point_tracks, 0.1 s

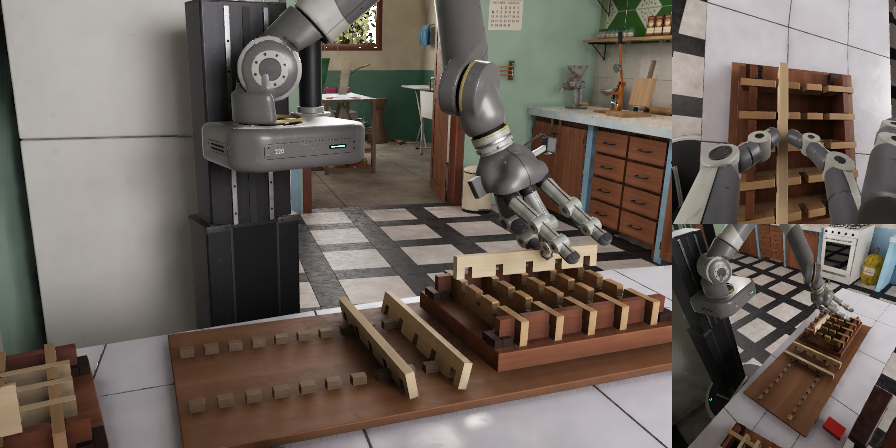R 329 36 994, 45 88 17, 26 6 -96, 5, tips 0 -16 175, 30 123 158, 0 12 177, -30 127 154. Base. Camera 415, 0 -97 -26
0: (509.1, 178.9, 0.973)
1: (534.3, 244.4, 1.006)
2: (543.2, 245.8, 0.982)
3: (0.000, -0.016, 0.175)
4: (0.030, 0.123, 0.158)
5: (0.000, 0.012, 0.177)
6: (-0.030, 0.127, 0.154)
base: (0.000, 0.000, 0.000)

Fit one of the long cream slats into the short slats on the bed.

0: (508.7, 182.4, 0.976)
1: (535.5, 247.9, 1.004)
2: (542.6, 248.8, 0.985)
3: (0.000, 0.012, 0.160)
4: (0.030, 0.126, 0.155)
5: (0.000, -0.031, 0.150)
6: (-0.030, 0.128, 0.155)
